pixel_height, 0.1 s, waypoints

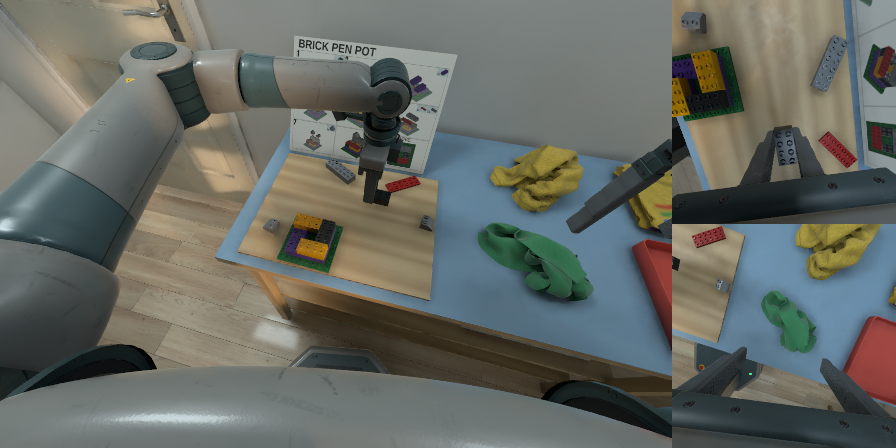R 438 332 214, 0 100 0, 100 0 -7, 128. L 84 492 415, 0 100 0, 31 0 95, 30. Camera 568, 0 84 55, 100 0 0

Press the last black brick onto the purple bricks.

R624225236500500500500 L328199115499601501470
